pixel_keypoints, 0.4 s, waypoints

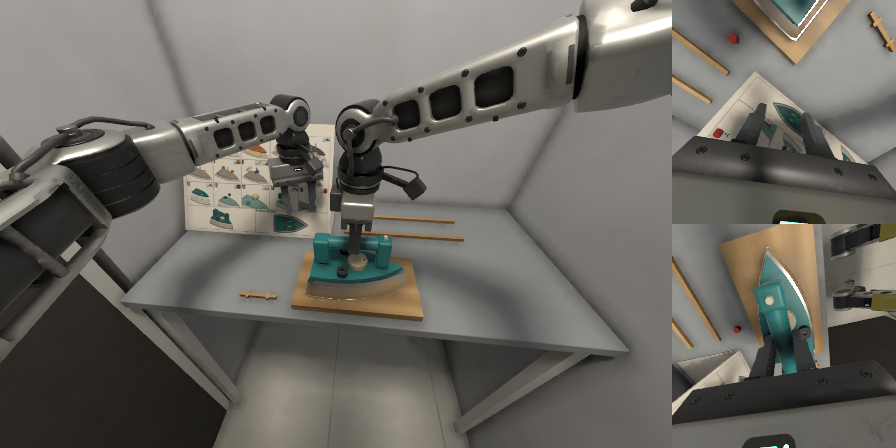R 35 34 429, -1 79 61, -11 61 -78, 24. L -88 -44 552, 0 79 61, -93 23 -30, 49. Base. Camera 417, 0 -79 -61

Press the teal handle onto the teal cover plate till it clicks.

R522445507518519495517536517 B500500500
